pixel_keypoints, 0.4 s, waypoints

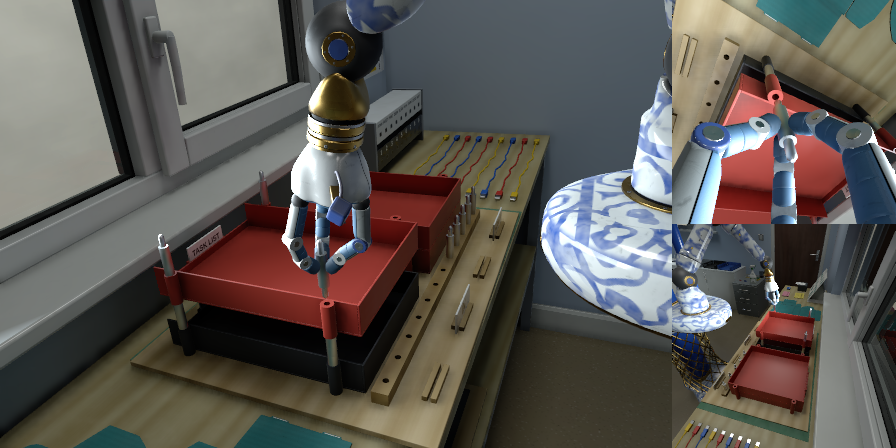R -15 43 635, -9 86 50, -90 -28 32, 8, tips 0 -12 146, 11 6 146, -10 6 146. Base. Camera 519, -8 -90 -42

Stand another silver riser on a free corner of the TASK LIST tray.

R496419506495560505480552501t500514493i481492489m517488488 B500500500
